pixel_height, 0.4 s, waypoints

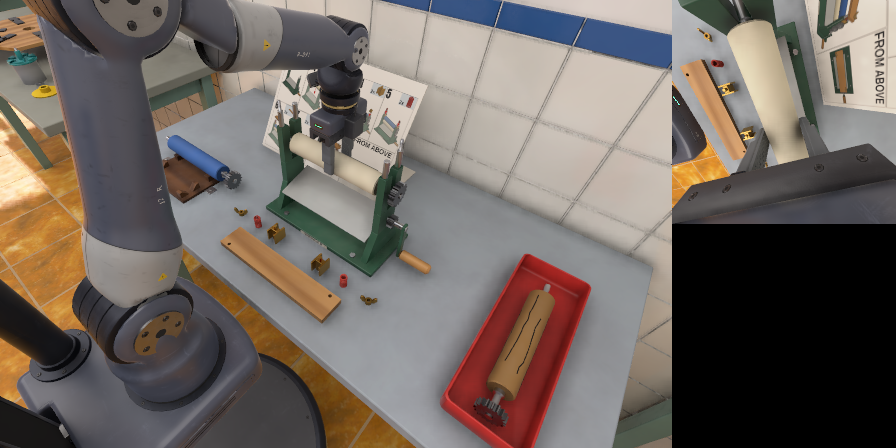R 11 425 572, 0 100 1, 63 0 77, 45. Camera 607, 1 73 69, 100 -2 0

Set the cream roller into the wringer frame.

R336174148500502500490
